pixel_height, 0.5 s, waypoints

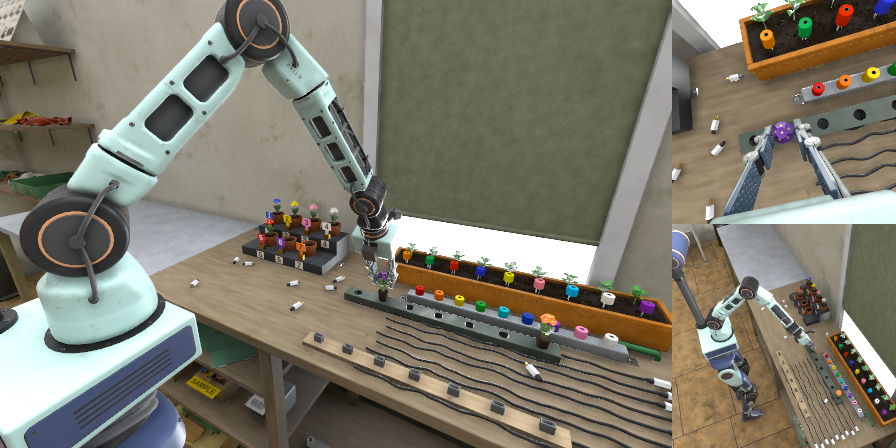R 123 426 738, 20 90 38, 87 0 -48, 33. Base. Camera 516, 0 35 94, 100 1 0

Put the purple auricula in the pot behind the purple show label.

R369251150500500500498 B500500500
